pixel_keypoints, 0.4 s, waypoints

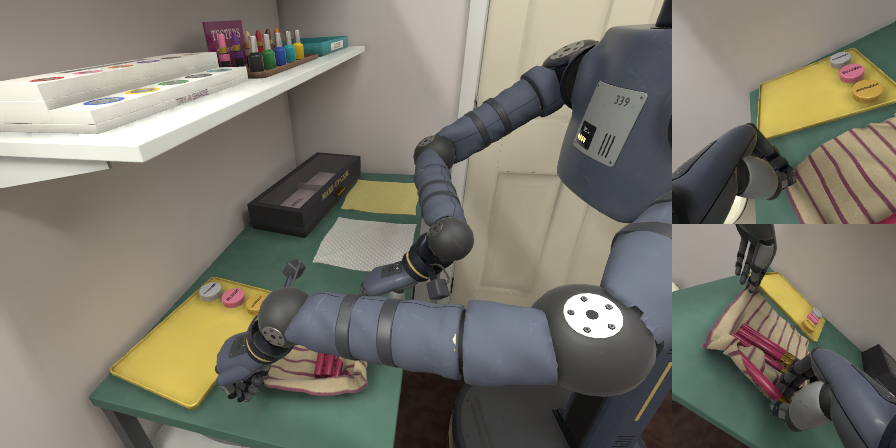R 85 189 697, 1 86 51, -98 -10 19, 9, tips 17 34 124, 21 59 126, 4 56 126, -12 52 122, -28 53 109. L -131 254 606, 16 74 65, 98 -4 -19, 0, tips 17 -40 125, 17 -51 125, 4 -48 126, -13 -47 122, -28 -49 109. Base. Camera 1021, -6 -86 -50

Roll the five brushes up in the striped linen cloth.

R551578498552651500541648497t499518494i500487496m500495498r499499500l500499500 L398665500t501475489i502515494m500507496r500500500l500500500 B500500500
